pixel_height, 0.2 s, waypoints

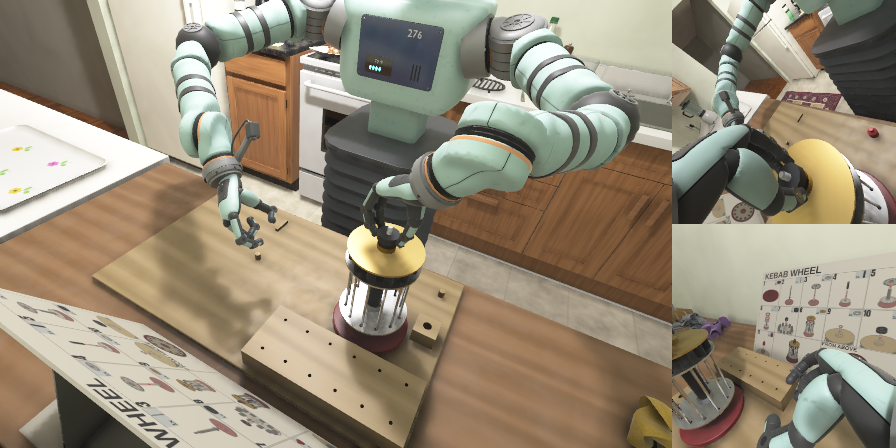R -81 392 454, 77 62 -13, -25 11 -96, 26, tips 13 13 91, 14 66 92, 5 37 62. L 99 321 389, 0 100 1, 70 1 -71, 25, tips 12 -19 104, 18 -56 106, 3 -57 105. Base. Camera 541, 5 62 78, 100 -7 0

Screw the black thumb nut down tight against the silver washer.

R269232150500500500499t500499500i500500500m500500499 L388231221500506500499t500501500i500499500 B500500500
